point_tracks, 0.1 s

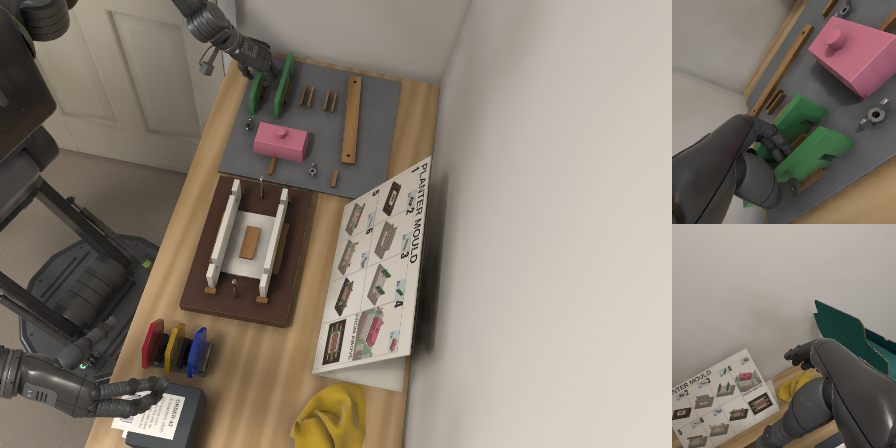R -278 180 748, 60 -25 76, 68 65 -32, 96, tips 15 -12 123, 21 106 124, 4 106 125, -13 107 122, -28 104 102. L -204 -384 1426, -5 21 98, -98 -20 0, 28, tips 14 -26 124, 24 -68 125, 6 -68 125, -10 -40 66, -22 -39 59. Base. Camera 1151, 10 -48 -87
0: (46.6, 396.3, 0.657)
1: (110.6, 323.2, 0.767)
2: (158.2, 384.7, 0.730)
3: (0.015, -0.012, 0.123)
4: (0.021, 0.106, 0.124)
5: (0.004, 0.106, 0.125)
6: (-0.013, 0.107, 0.122)
7: (-0.028, 0.104, 0.102)
10: (252.8, 53.4, 1.309)
11: (248.5, 75.3, 1.426)
12: (266.3, 78.9, 1.426)
13: (0.014, -0.026, 0.124)
14: (0.024, -0.068, 0.125)
15: (0.006, -0.068, 0.125)
16: (-0.010, -0.040, 0.066)
17: (-0.022, -0.039, 0.059)
base: (0.000, 0.000, 0.000)

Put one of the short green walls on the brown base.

10: (252.5, 53.5, 1.309)
11: (248.5, 75.4, 1.426)
12: (265.9, 79.0, 1.426)
13: (0.015, -0.027, 0.124)
15: (0.006, -0.067, 0.125)
17: (-0.021, -0.039, 0.059)
